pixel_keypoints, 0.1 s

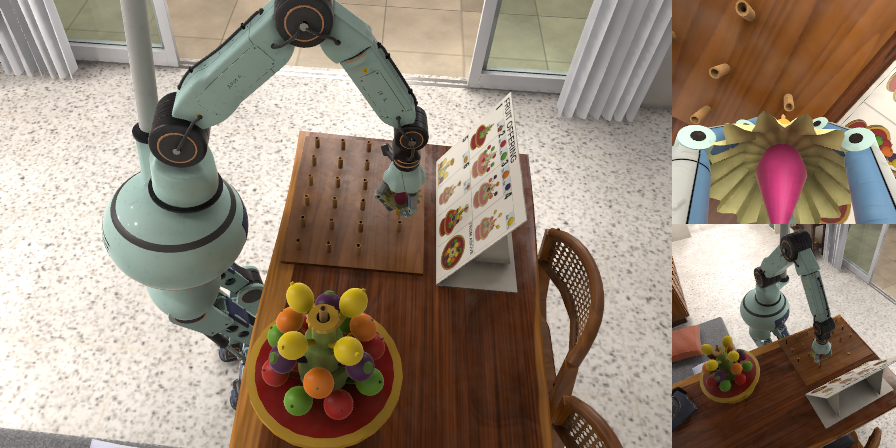R 157 -41 1485, 0 64 77, 100 5 -3, 20, tips 0 -24 144, 13 7 143, -13 7 143. Base. Camera 1997, 1 -64 -77

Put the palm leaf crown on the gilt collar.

R563421467553475469563476469t500508497i491496497m509496497 B500500500
